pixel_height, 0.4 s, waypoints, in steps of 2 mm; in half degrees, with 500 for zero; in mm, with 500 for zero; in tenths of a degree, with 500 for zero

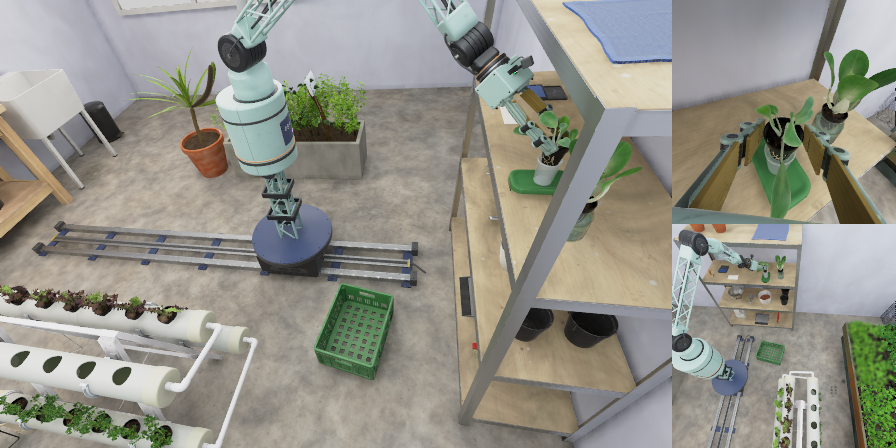R 520 577 817, 57 58 -58, -71 0 -70, 67. Base. Camera 1769, -8 71 70, 99 12 0

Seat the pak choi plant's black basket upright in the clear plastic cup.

R550146583500500500498 B500500500
